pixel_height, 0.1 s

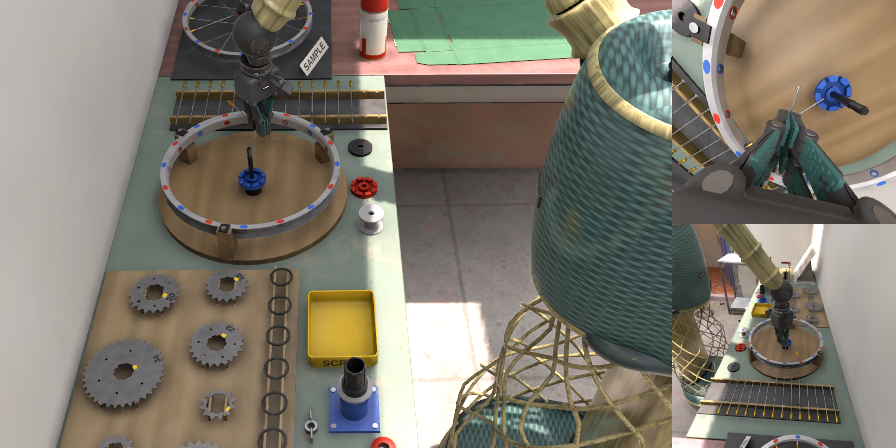R -166 1000 1274, -4 100 6, -74 1 -67, 1. Base. Camera 1130, 0 72 70, 100 0 0

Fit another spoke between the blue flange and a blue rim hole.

R244135118500489501499
